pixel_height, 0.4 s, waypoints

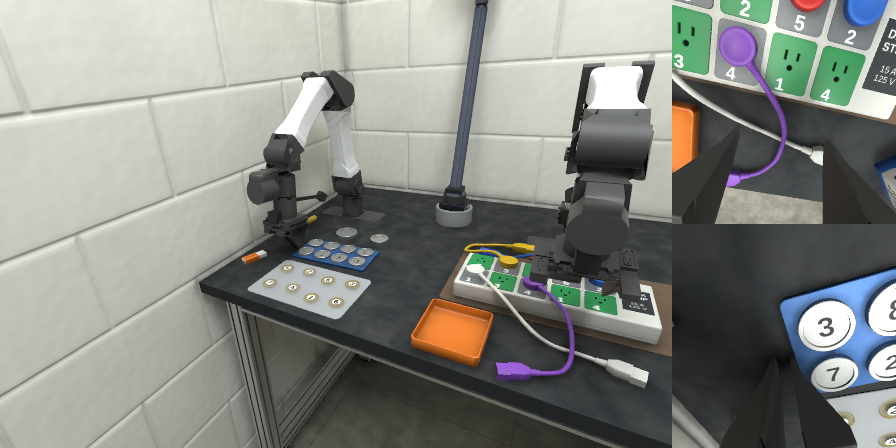R -132 443 884, -6 99 -9, 84 0 -55, 12. L 355 354 505, 5 100 8, 87 0 -49, 75. Camera 455, -3 40 91, 100 7 0

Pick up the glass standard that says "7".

R308246013500498503501
